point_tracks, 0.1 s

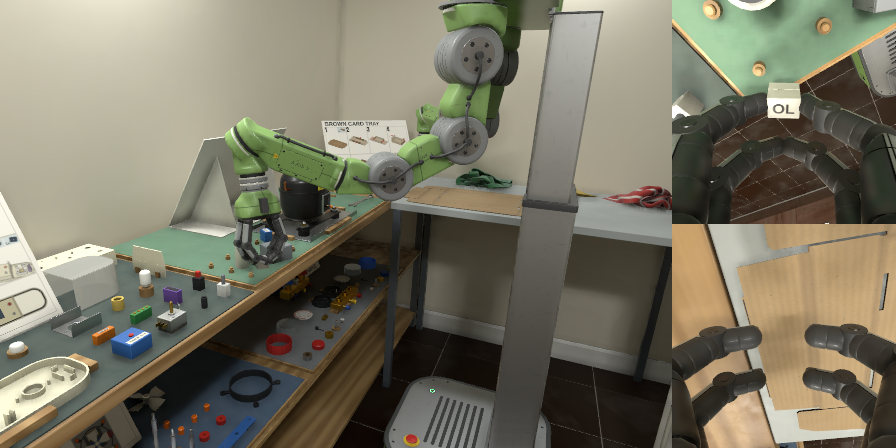R 355 -195 1919, -4 96 26, 85 17 -50, 28, tips 18 -22 130, 18 22 130, -18 22 131, -18 -22 131. L -154 75 994, 11 98 17, 86 -18 48, 18, tips 18 16 146, 18 -17 146, -18 -5 142, -18 5 141. Base. Camera 1248, 2 -96 -29
0: (422.9, 147.1, 1.888)
1: (414.9, 175.4, 1.931)
2: (425.7, 176.8, 1.907)
3: (0.018, -0.022, 0.130)
4: (0.018, 0.022, 0.130)
5: (-0.018, 0.022, 0.131)
6: (-0.018, -0.022, 0.131)
10: (255.7, 202.8, 0.974)
11: (271.4, 255.9, 1.003)
12: (255.2, 259.6, 0.985)
13: (0.018, 0.016, 0.146)
14: (0.018, -0.017, 0.146)
15: (-0.018, -0.005, 0.142)
16: (-0.018, 0.005, 0.141)
base: (0.000, 0.000, 0.000)

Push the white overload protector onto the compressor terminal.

0: (422.9, 147.1, 1.888)
1: (414.9, 175.5, 1.931)
2: (425.8, 176.9, 1.907)
3: (0.019, -0.022, 0.130)
4: (0.018, 0.022, 0.131)
10: (265.6, 195.6, 1.007)
11: (279.5, 248.2, 1.026)
12: (269.1, 249.8, 1.024)
13: (0.018, -0.005, 0.135)
14: (0.018, 0.014, 0.130)
15: (-0.018, 0.012, 0.132)
16: (-0.018, -0.012, 0.131)
